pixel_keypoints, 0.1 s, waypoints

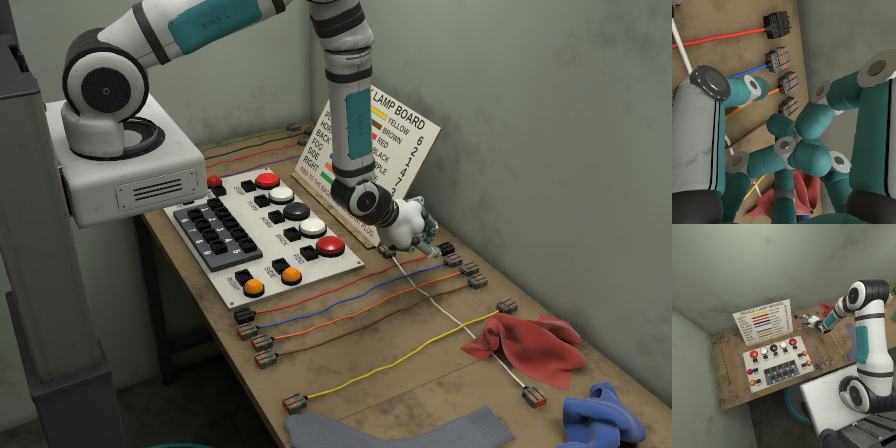R 191 38 1427, 63 37 69, 71 10 -70, 28, tips 0 -34 146, 25 -8 108, -4 -6 134, -15 20 147, 20 7 93. Base. Camera 894, 1 -84 -54

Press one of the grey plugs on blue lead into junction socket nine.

R565509526589535524606540527t500500500i500500501m500500499r500500500l499500501 B500500500
